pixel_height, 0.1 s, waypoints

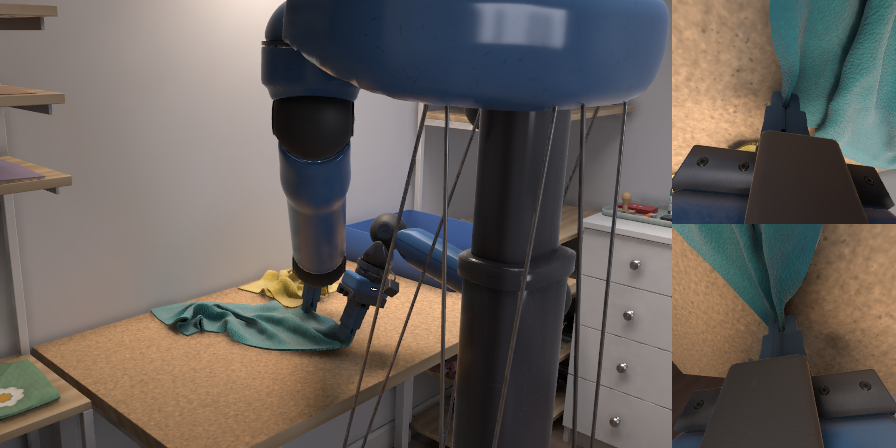R 28 572 1295, -37 92 -15, 75 39 53, 4. L -54 594 1489, -16 99 -6, -93 -17 -33, 5. Base. Camera 615, 0 26 97, 100 -1 0

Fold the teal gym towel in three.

R345321066500500500496 L308296046501500499499 B500500500
